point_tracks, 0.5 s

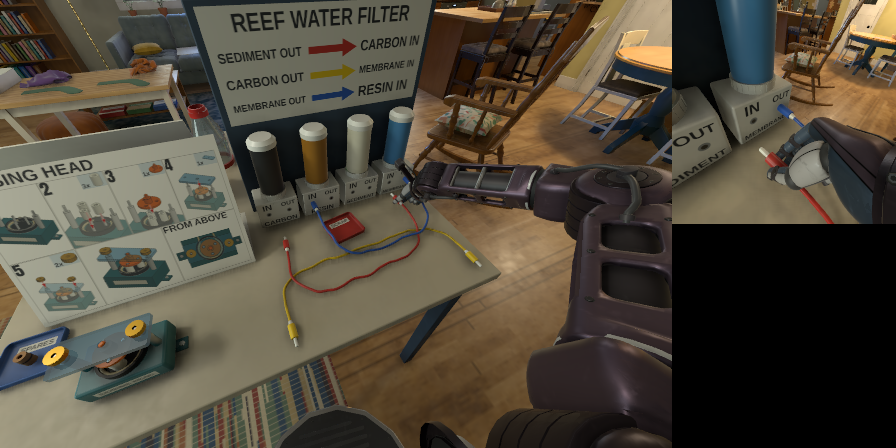R 185 -70 706, -45 42 78, 66 -43 62, 8, tips 16 28 105, 17 52 107, 4 47 102, -8 32 50, -18 32 46. Base. Camera 499, 0 -69 -72
0: (429.3, 175.4, 0.612)
1: (395.7, 200.9, 0.698)
2: (400.5, 197.3, 0.715)
3: (0.016, 0.028, 0.105)
4: (0.017, 0.052, 0.107)
5: (0.004, 0.047, 0.102)
6: (-0.008, 0.032, 0.050)
7: (-0.018, 0.032, 0.046)
base: (0.000, 0.000, 0.000)

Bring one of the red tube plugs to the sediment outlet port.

0: (407.2, 169.2, 0.609)
1: (377.4, 196.8, 0.694)
2: (381.0, 194.3, 0.707)
3: (0.014, 0.047, 0.099)
4: (0.017, 0.044, 0.105)
5: (0.004, 0.039, 0.099)
7: (-0.017, 0.032, 0.046)
